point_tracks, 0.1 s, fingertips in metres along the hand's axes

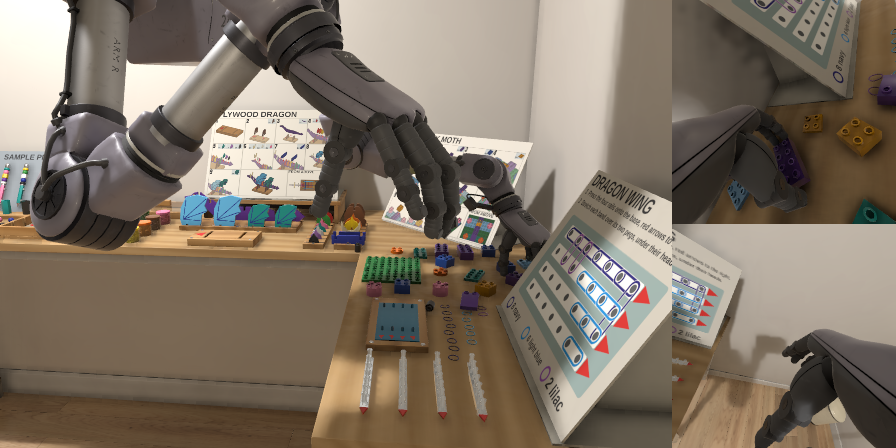R 37 -11 477, 1 97 24, 88 11 -47, 96, tips 15 -12 123, 26 105 124, 5 106 125, -16 106 122, -40 102 103. L 390 109 1155, 1 97 25, -61 -19 77, 73, tips 15 -3 124, 25 -91 125, 5 -91 125, -11 -40 66, -27 -38 59. Base. Camera 414, -1 -97 -25
0: (379.3, 65.8, 0.448)
1: (319.9, 204.0, 0.504)
2: (443.1, 217.0, 0.450)
3 thumb: (0.015, -0.012, 0.123)
4 index: (0.026, 0.105, 0.124)
5 middle: (0.005, 0.106, 0.125)
6 ring: (-0.016, 0.106, 0.122)
7 little: (-0.040, 0.102, 0.103)
10: (526.0, 219.4, 1.125)
11: (502.7, 269.3, 1.191)
12: (541.4, 281.1, 1.119)
13 thumb: (0.015, -0.003, 0.124)
14 index: (0.025, -0.091, 0.125)
15 middle: (0.005, -0.091, 0.125)
16 ring: (-0.011, -0.040, 0.066)
17 little: (-0.027, -0.038, 0.059)
base: (0.000, 0.000, 0.000)

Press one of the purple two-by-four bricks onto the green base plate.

10: (526.0, 219.4, 1.126)
11: (504.5, 269.8, 1.188)
12: (539.3, 280.5, 1.123)
13 thumb: (0.015, -0.009, 0.124)
14 index: (0.025, -0.086, 0.125)
15 middle: (0.005, -0.086, 0.125)
16 ring: (-0.011, -0.041, 0.066)
